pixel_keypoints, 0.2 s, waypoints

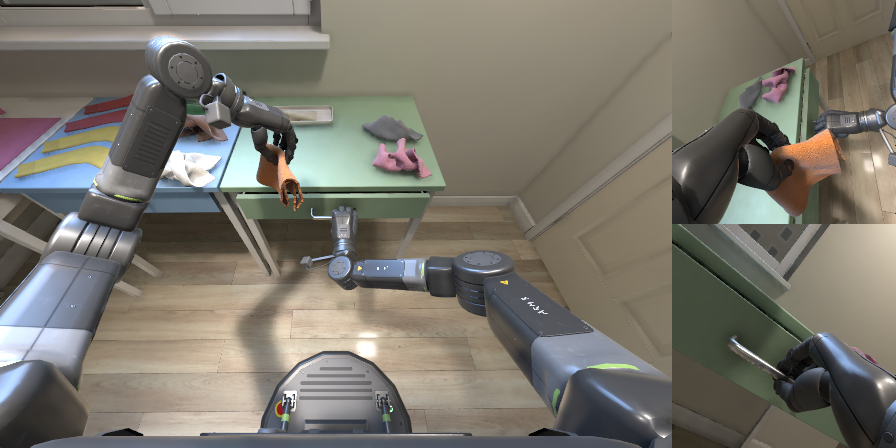R 8 -20 772, 0 -22 97, 0 -97 -22, 0, tips 17 44 122, 23 54 124, 5 51 124, -12 56 122, -27 60 110. L -124 -141 517, 0 58 82, -87 41 -29, 6, tips 14 -40 123, 21 -60 125, 4 -62 125, -13 -57 122, -28 -57 109. Base. Head 0 48. Camera 1290, 0 -57 -82

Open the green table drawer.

R502513471500502476501493475t504531482i497482491m500493496r501495498l500495499 L430322498438405500447401497t503485494i499511496m500504499r500501500l500499500 B500500500 E499500
